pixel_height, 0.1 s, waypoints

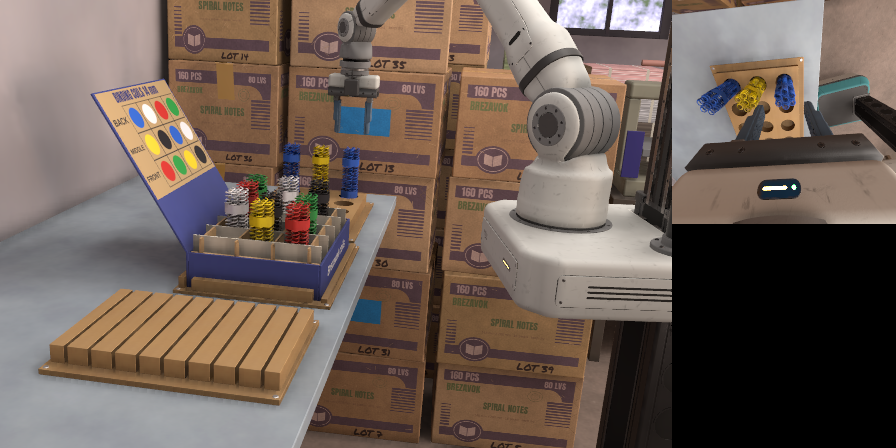R 48 260 1688, 0 100 0, 99 0 -17, 57. Base. Camera 447, 1 28 96, 100 -4 0

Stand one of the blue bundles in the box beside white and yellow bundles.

R351128184500501500503 B501500500
